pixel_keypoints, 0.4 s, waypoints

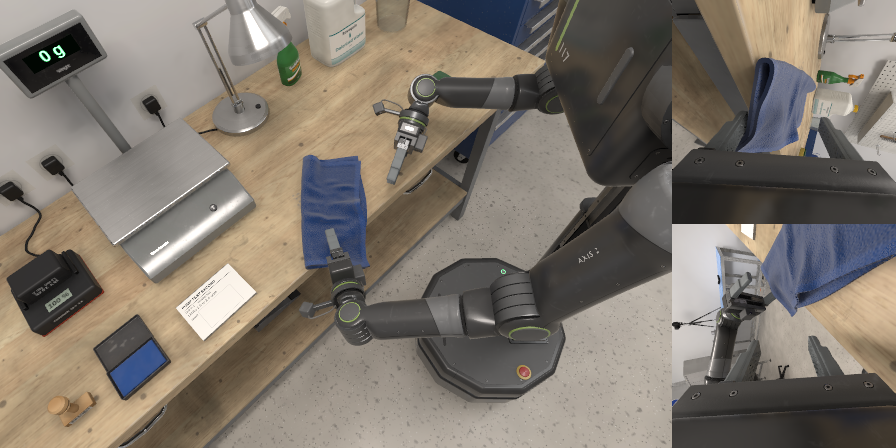R 131 -109 940, -34 94 5, 13 0 99, 60. L -4 60 917, -20 -60 77, -15 -76 -63, 90. Camera 1743, -8 -51 -85

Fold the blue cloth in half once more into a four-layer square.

R573356500555426500555432500 L509591483493506484501559485
